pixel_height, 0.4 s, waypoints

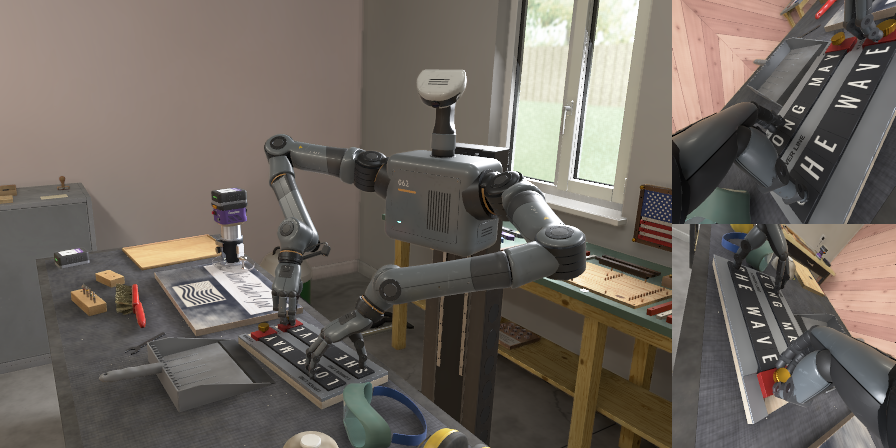R -111 623 1356, 0 100 1, -18 1 -98, 19, tips 15 29 123, 25 64 125, 6 65 124, -13 40 60. L 8 630 1125, -2 100 -1, 99 2 16, 96, tips 17 8 122, 29 -106 123, 6 -107 125, -18 -107 121. Base. Camera 674, 0 27 96, 100 -1 0

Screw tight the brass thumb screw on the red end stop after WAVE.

R290317050500583500485t504512497i499493498m500494498r500501497 L338367037501500498500t501499501m500501501 B500500500
